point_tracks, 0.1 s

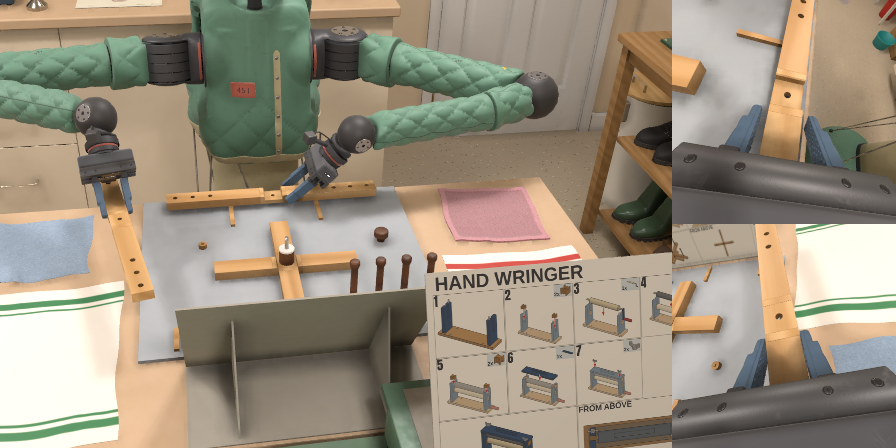R -449 -29 1677, 27 93 -23, -93 19 -32, 40. L -108 -78 1926, -75 61 27, -17 -56 81, 54. Base. Camera 1060, 3 -82 -56
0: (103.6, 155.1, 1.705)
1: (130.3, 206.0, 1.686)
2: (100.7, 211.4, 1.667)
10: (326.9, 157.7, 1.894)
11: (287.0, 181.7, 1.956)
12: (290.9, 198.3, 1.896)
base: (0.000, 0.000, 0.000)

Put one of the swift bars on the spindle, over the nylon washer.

0: (103.4, 155.0, 1.705)
1: (127.7, 206.2, 1.684)
2: (103.1, 210.7, 1.668)
10: (326.8, 157.8, 1.894)
11: (287.9, 186.2, 1.940)
12: (289.7, 193.8, 1.912)
